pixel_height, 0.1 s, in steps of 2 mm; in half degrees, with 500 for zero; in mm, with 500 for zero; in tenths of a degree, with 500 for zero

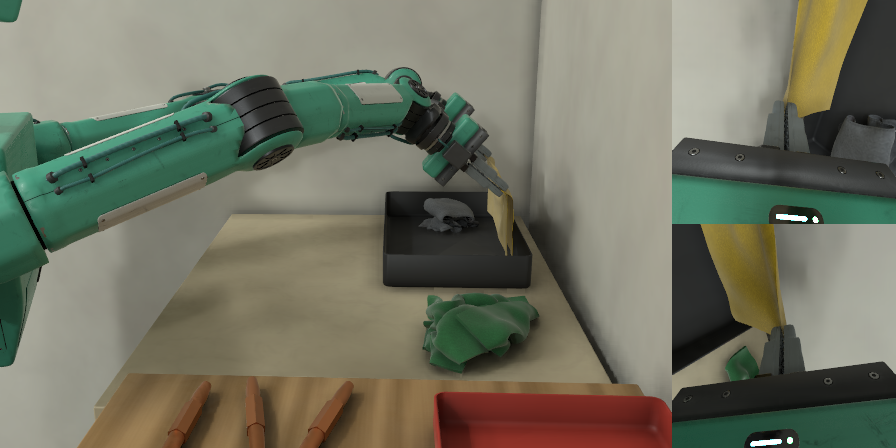R 265 319 1300, 77 64 -5, 64 -77 -5, 2. L 286 316 1560, 77 64 -5, -64 77 6, 2. Base. Camera 1290, 0 28 96, 100 1 0

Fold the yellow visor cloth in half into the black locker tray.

R497186485500500499502 L482153487500500500503 B500500500
